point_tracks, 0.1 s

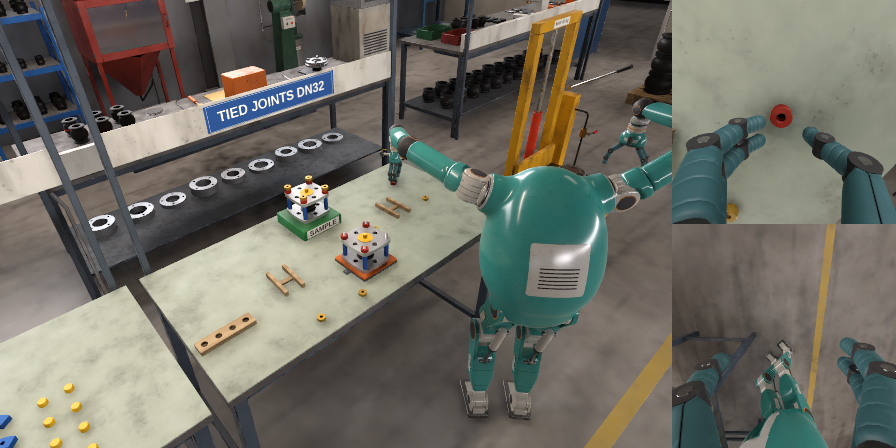R 1150 -234 1801, 5 82 57, 69 38 -61, 121, tips 0 -70 145, 12 68 146, -12 68 147. L 289 -227 2182, 5 82 57, 44 -53 72, 40, tips 0 29 146, 12 -28 146, -12 -28 147. Base. Camera 1111, -5 -82 -57
0: (632.6, 136.4, 1.733)
1: (604.3, 159.2, 1.844)
2: (642.5, 169.8, 1.758)
3: (0.000, -0.070, 0.145)
4: (0.012, 0.068, 0.146)
5: (-0.012, 0.068, 0.147)
10: (395.4, 153.7, 2.113)
11: (396.9, 173.3, 2.204)
12: (392.6, 179.0, 2.161)
13: (0.000, 0.029, 0.146)
14: (0.012, -0.028, 0.146)
15: (-0.012, -0.028, 0.147)
base: (0.000, 0.000, 0.000)

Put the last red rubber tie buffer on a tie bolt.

0: (632.6, 136.4, 1.733)
1: (604.3, 159.2, 1.844)
2: (642.4, 169.7, 1.758)
3: (0.000, -0.069, 0.145)
4: (0.012, 0.068, 0.147)
10: (393.3, 156.3, 2.125)
11: (394.9, 175.7, 2.216)
12: (390.5, 181.4, 2.173)
